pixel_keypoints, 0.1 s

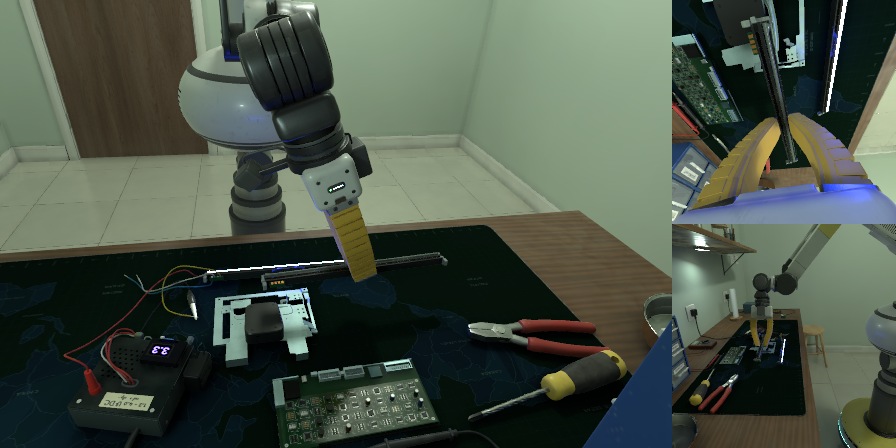R 30 54 521, 29 78 56, -27 -49 83, 13. Camera 395, 5 -84 -54

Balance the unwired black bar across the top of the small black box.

R449454460485584467482567454
